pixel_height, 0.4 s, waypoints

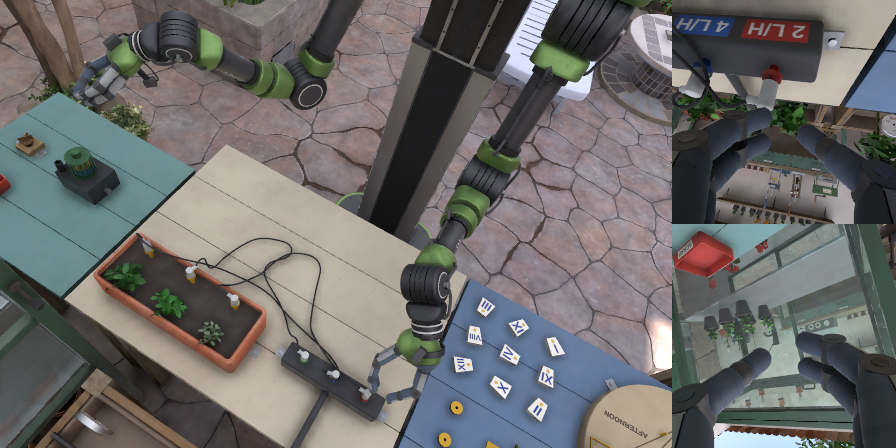R -430 663 710, -71 45 -54, 54 -14 -83, 20, tips 0 -19 145, 12 18 146, -12 18 146. L 223 886 195, -48 70 -53, 80 10 -59, 20, tips 0 19 145, 12 -18 146, -12 -18 147. Base. Camera 1006, 12 83 55, 99 -14 0

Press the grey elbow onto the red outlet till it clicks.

R081091342t500499500i500500500m500500500 L377397116506493505501t500500500i500499500m500500500 B500500500
